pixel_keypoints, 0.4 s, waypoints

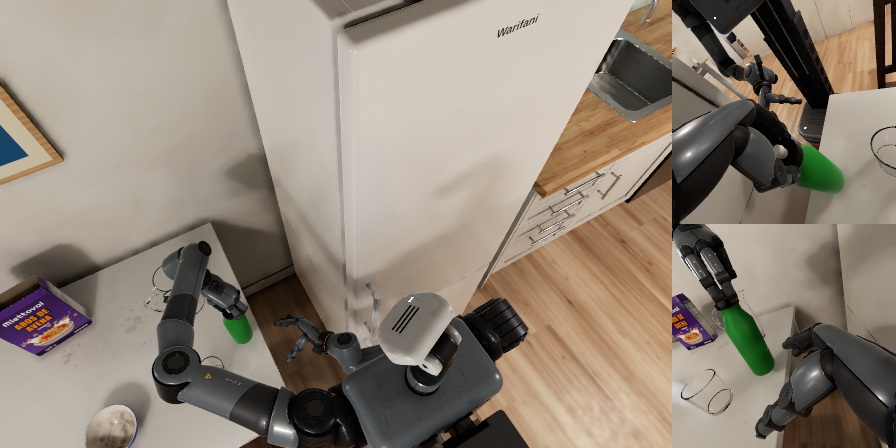R -159 360 1372, -78 51 35, -29 -81 52, 96, tips 17 -13 122, 29 106 123, 6 107 124, -18 107 121. L -314 256 1315, 4 56 83, -94 -26 22, 38, tips 17 -19 124, 26 -73 124, 6 -74 125, -14 -43 56. Camera 2217, -4 -54 -84

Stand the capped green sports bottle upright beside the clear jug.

R477648500t500500500i500500500m500500500r500500500 L377580519380609512394605523t503471492i499515497m500515495r500500500
